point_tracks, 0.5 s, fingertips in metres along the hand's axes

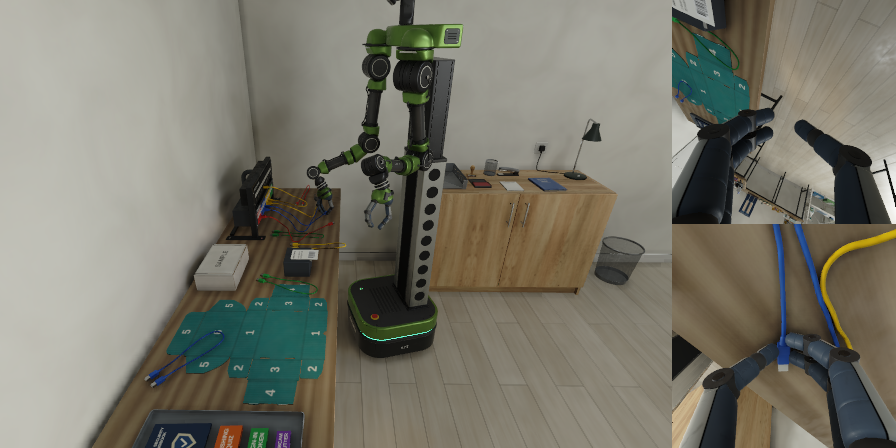R -61 -71 2094, 1 84 54, -85 -27 45, 8, tips 0 -14 145, 12 10 146, -12 11 147. L 158 2 1471, -24 97 4, 93 21 29, 22, tips 0 20 146, 12 -19 147, -12 -19 147. Base. Camera 1706, -1 -89 -46
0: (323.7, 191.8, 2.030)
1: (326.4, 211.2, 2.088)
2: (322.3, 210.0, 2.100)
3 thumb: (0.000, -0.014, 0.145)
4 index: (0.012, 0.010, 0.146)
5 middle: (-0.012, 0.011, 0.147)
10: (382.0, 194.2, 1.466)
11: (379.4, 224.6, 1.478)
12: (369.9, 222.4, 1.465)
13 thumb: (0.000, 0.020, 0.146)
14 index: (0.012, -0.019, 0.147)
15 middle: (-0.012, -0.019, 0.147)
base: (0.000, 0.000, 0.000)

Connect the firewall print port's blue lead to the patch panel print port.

0: (325.2, 184.5, 2.012)
1: (325.8, 204.3, 2.071)
2: (322.6, 203.4, 2.078)
3 thumb: (0.000, -0.006, 0.142)
4 index: (0.012, 0.004, 0.144)
5 middle: (-0.012, 0.003, 0.144)
10: (381.9, 194.2, 1.466)
11: (379.3, 224.6, 1.478)
12: (369.9, 222.4, 1.465)
